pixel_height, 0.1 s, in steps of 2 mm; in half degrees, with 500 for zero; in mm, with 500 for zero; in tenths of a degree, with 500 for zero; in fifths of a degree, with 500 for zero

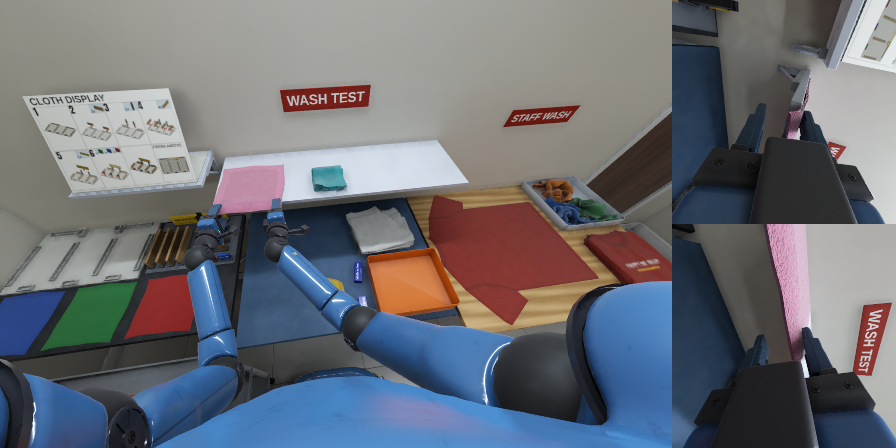R -215 619 559, -19 24 95, -5 -97 24, 50. L -422 619 531, -14 24 96, -4 -97 24, 50. Base. Head -6 52. Camera 1761, 0 79 62, 100 0 0

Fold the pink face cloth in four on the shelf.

R277207571510500502494 L219213571511500501494 B500500500 E500500
